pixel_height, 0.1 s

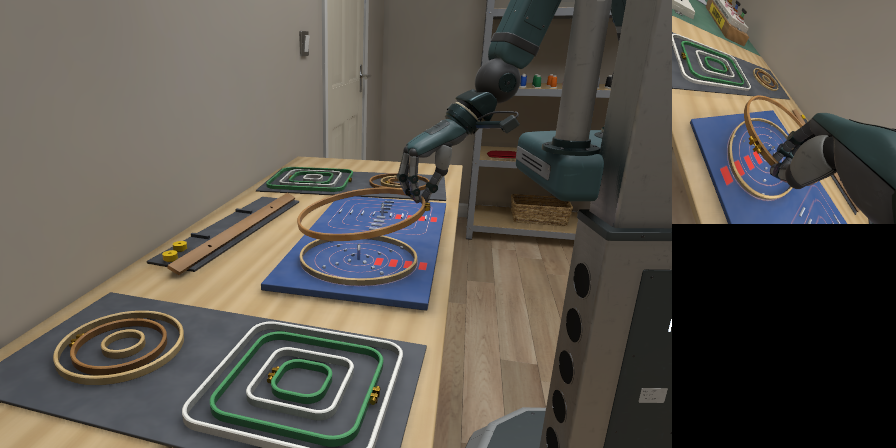R 153 259 876, -10 99 -2, -98 -10 -18, 0, tips 15 39 124, 22 54 125, 4 54 125. Base. Camera 400, 0 34 94, 100 0 0

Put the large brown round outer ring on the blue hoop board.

R417206116500501500499t500512496i499490496m501492496 B500500500
